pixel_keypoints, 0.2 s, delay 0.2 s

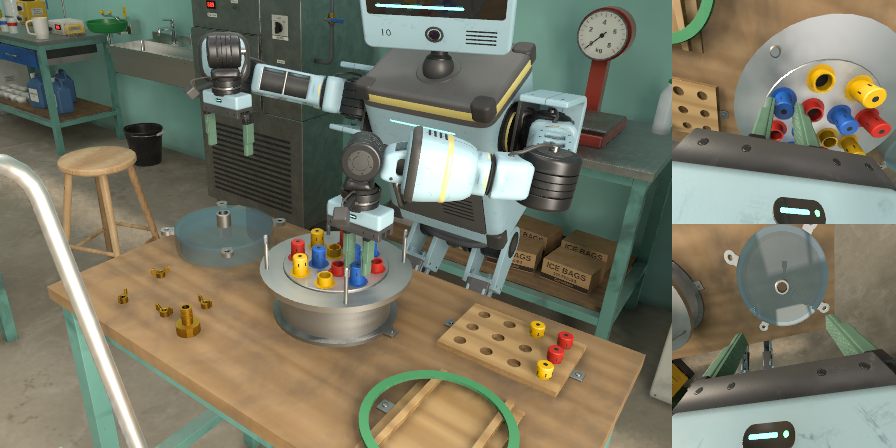R -243 -182 1350, -1 90 43, -79 -28 55, 110. L 39 75 1068, -3 90 43, -80 -28 54, 25. Base. Camera 1522, 1 -90 -43

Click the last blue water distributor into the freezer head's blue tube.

R390304499414390499375373499 L523478504512562502529572507 B500500500
